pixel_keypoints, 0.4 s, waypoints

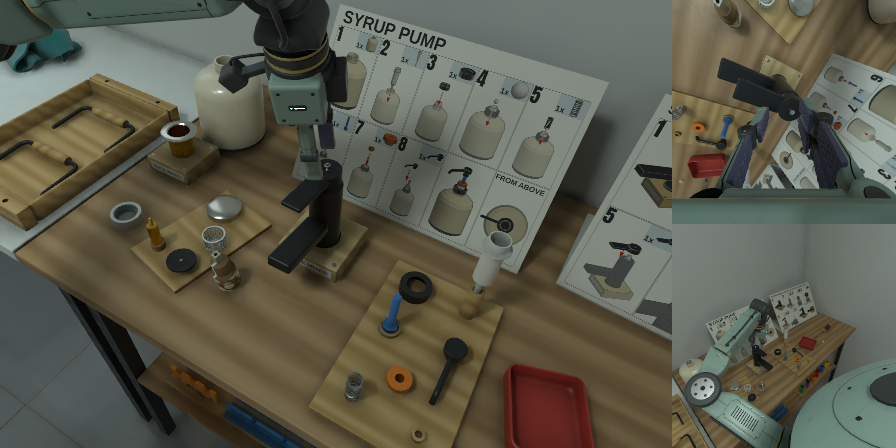R -26 -90 601, 8 51 86, 6 -86 51, 38. Camera 589, 5 -68 -73

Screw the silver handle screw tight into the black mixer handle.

R473269517496405512466369504
